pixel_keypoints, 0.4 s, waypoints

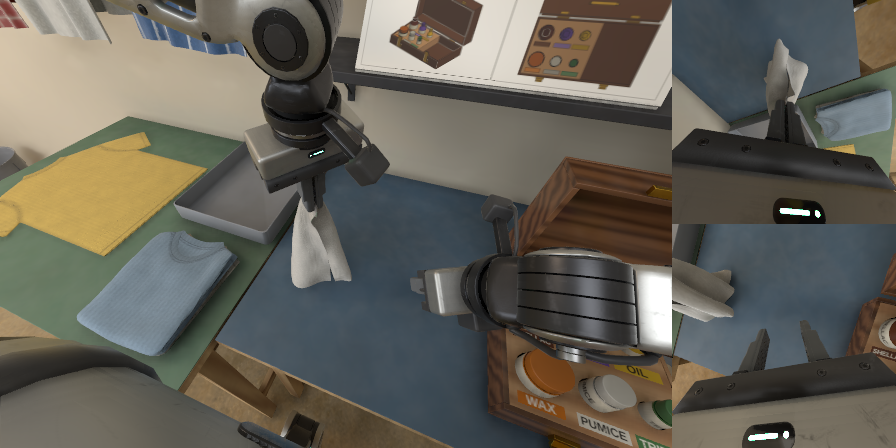R 148 89 392, -10 17 98, 99 -7 11, 44. L -32 -33 356, -2 51 86, -87 41 -26, 2. Base. Head 20 48. Camera 495, 0 -67 -74

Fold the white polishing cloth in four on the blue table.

R642609555564596524599578546 L468351506469465502480457502 B500500500
